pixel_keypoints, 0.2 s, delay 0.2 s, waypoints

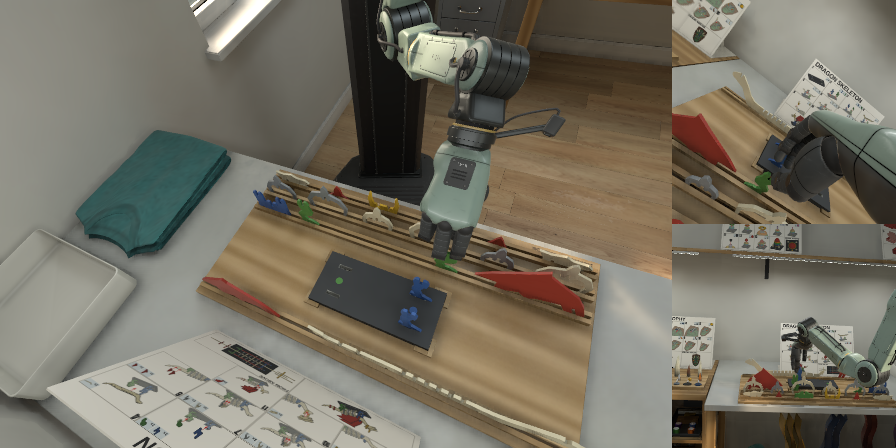R 195 28 572, 11 59 80, -45 75 -48, 16, tips 20 39 148, 31 73 150, 8 73 149, -13 48 79. Base. Camera 656, -14 -53 -84

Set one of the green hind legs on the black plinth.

R627459517617517512612537517t500500500i500499500m500499500r500500500 B501500500
